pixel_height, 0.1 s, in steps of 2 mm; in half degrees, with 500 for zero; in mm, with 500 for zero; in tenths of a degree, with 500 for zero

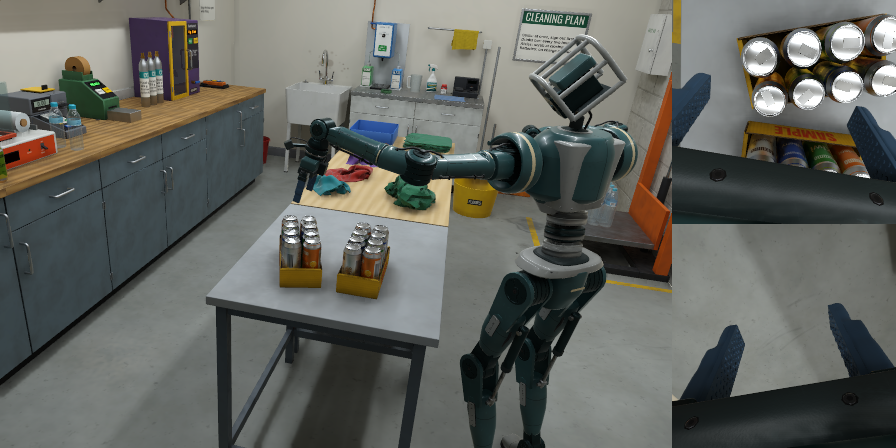R 795 626 2044, 0 100 0, -91 0 43, 68. L -61 539 1526, -23 97 6, 27 0 96, 110. Base. Camera 1659, 3 39 92, 100 -7 0

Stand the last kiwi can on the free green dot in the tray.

L302190563500497502500 B500500500
